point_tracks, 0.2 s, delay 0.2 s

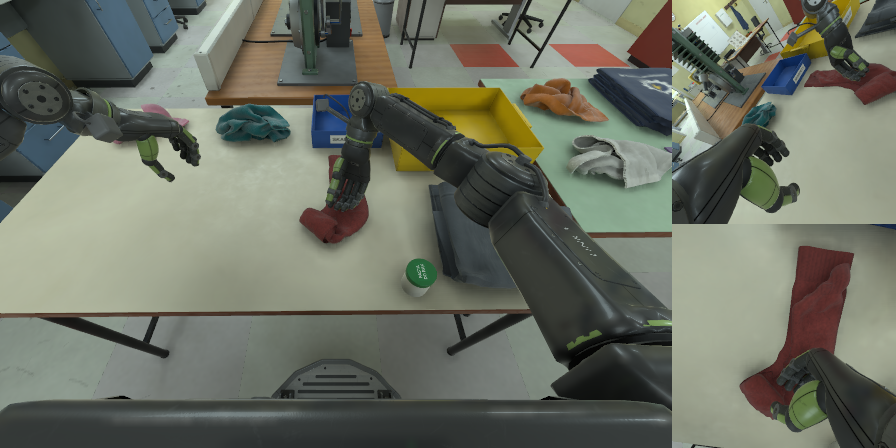R -9 -54 608, -43 90 -8, 22 19 96, 24, tips 15 27 124, 21 66 126, 4 66 125, -13 66 122, -27 68 109. L -312 -114 527, -1 59 81, -53 68 -50, 40, tips 15 -20 124, 21 -74 125, 4 -74 125, -13 -75 122, -27 -77 109. Base. Head 0 54. Camera 514, 0 -59 -81
0: (353.2, 154.4, 0.617)
1: (328.7, 197.2, 0.587)
2: (333.1, 202.3, 0.629)
3: (0.015, 0.027, 0.124)
4: (0.021, 0.066, 0.126)
5: (0.004, 0.066, 0.125)
6: (-0.013, 0.066, 0.122)
7: (-0.027, 0.068, 0.109)
10: (145.1, 110.7, 0.430)
11: (167.0, 175.2, 0.512)
12: (191.6, 158.1, 0.542)
13: (0.015, -0.020, 0.124)
14: (0.021, -0.074, 0.125)
15: (0.004, -0.074, 0.125)
16: (-0.013, -0.075, 0.122)
17: (-0.027, -0.077, 0.109)
base: (0.000, 0.000, 0.000)
head: (0.001, 0.943)

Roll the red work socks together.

0: (355.7, 150.0, 0.620)
1: (331.9, 193.4, 0.594)
2: (336.2, 198.0, 0.636)
10: (145.0, 110.7, 0.430)
11: (166.9, 175.3, 0.512)
12: (191.6, 158.1, 0.542)
16: (-0.012, -0.075, 0.122)
